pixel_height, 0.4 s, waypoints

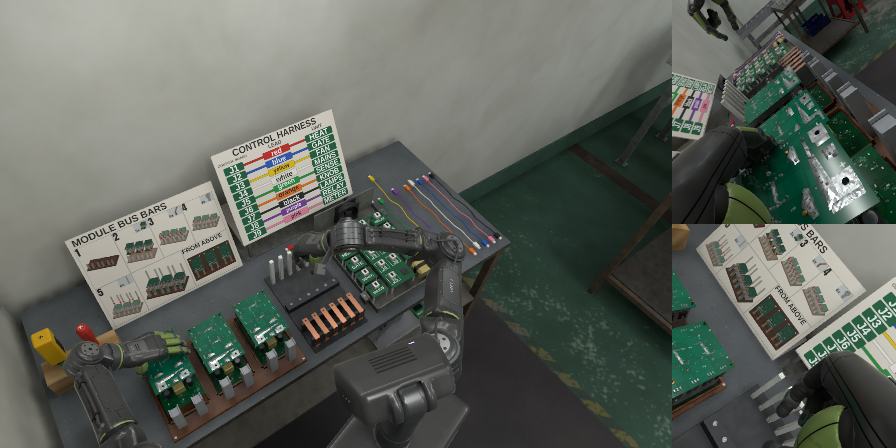R -24 1101 738, -1 100 0, -87 -1 50, 12, tips 15 28 124, 15 66 125, 7 43 74, -10 41 66, -22 39 60. L -375 1213 507, 15 98 11, -81 19 -55, 96, tips 14 8 124, 22 -109 121, 4 -104 127, -12 -107 122, -28 -103 103. Base. Camera 1339, 4 78 63, 100 -5 0

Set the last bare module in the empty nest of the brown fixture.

R306267238500500500499t500500500i500500500m500499499l500500500 L165367111501500501489t498462501i500517504m501517501r501511503l499499499 B500500500
